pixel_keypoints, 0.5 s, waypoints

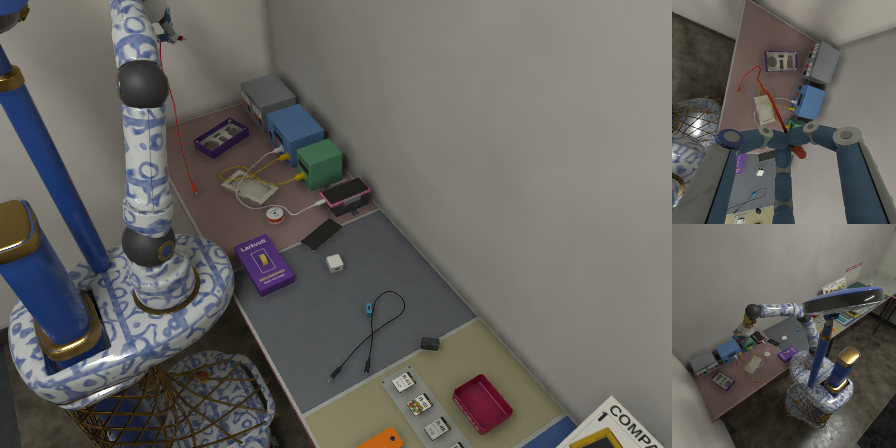R -429 -472 1345, 16 35 92, 92 -40 -1, 0, tips 0 -3 134, 10 6 134, -8 4 133. Base. Camera 1180, 0 -69 -73

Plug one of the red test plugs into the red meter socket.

R326226600341270592346267593t500510492i485491488m513494490 B500500500
